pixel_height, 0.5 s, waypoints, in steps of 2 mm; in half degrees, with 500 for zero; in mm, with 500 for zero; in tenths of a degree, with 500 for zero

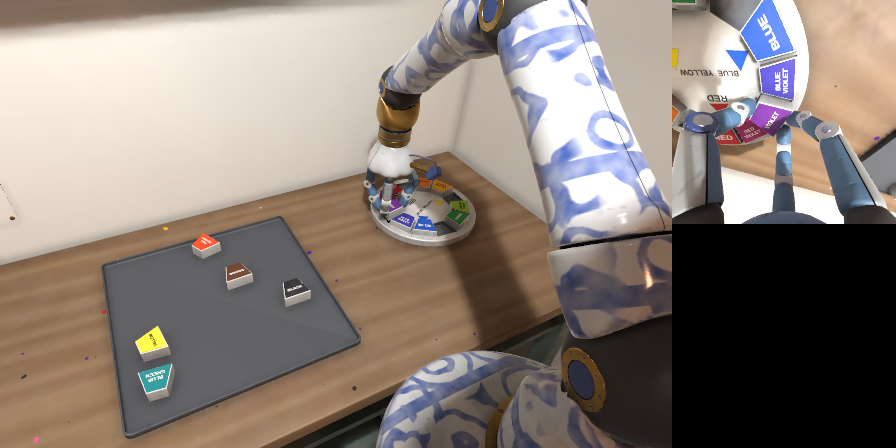R 114 539 729, -1 100 0, -92 -1 -40, 28, tips 0 -43 148, 9 6 149, -11 6 149. Base. Camera 1385, 2 63 78, 100 -3 0

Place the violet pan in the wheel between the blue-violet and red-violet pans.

R383209417500500500485t500511498i496491496m502493498 B500500500
